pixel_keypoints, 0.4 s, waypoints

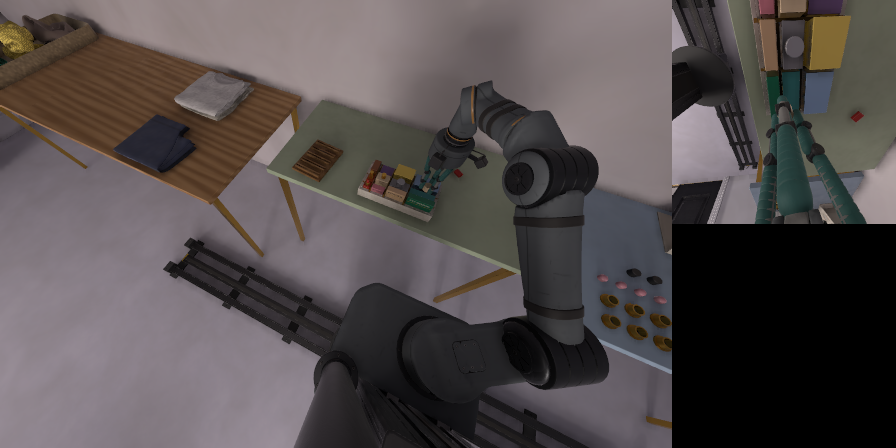R 312 -128 759, 0 46 89, -24 -86 45, 23. Base. Camera 753, 0 -46 -89

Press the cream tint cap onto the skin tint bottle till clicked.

R559376538555420539548411528 B500500500
